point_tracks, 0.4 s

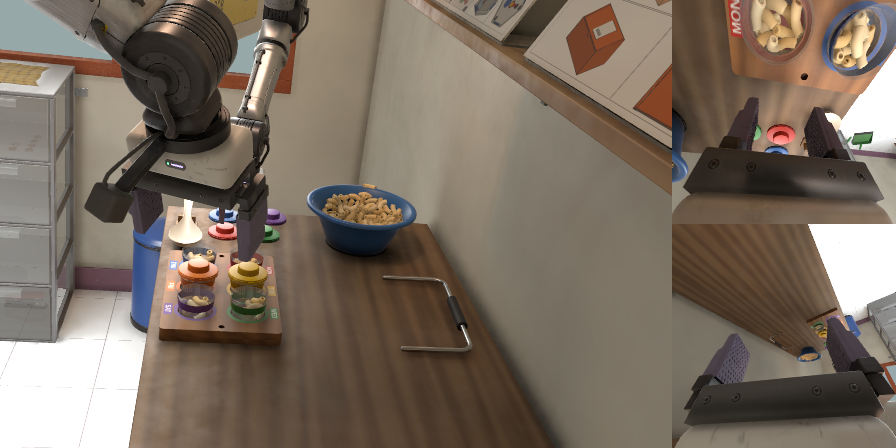R -126 1 736, -3 76 65, -94 -24 24, 94. L -204 -16 1677, -13 91 39, -98 -7 -16, 57. Base. Camera 775, 13 -91 -39
0: (186.2, 112.7, 0.658)
1: (255.1, 239.2, 0.722)
2: (142.8, 209.6, 0.749)
10: (242.4, 161.3, 1.631)
11: (218.9, 214.1, 1.671)
12: (255.9, 216.8, 1.683)
base: (0.000, 0.000, 0.000)

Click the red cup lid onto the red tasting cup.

0: (186.3, 112.5, 0.658)
1: (255.2, 239.1, 0.722)
2: (142.9, 209.6, 0.749)
10: (235.6, 145.9, 1.721)
11: (213.4, 196.2, 1.761)
12: (248.6, 199.0, 1.774)
